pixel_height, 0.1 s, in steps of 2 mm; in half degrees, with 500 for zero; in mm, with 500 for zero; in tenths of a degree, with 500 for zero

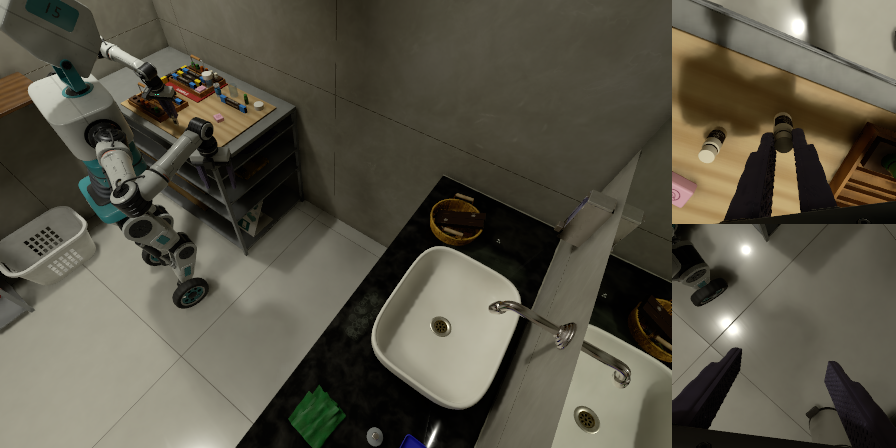R -423 974 906, 0 100 0, 100 0 2, 87. L -805 1086 1483, 2 98 17, -99 0 11, 18. Base. Camera 2007, 1 80 60, 100 -1 0

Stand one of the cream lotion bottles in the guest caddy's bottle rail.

R220183517 L167104484500497501498 B500500500
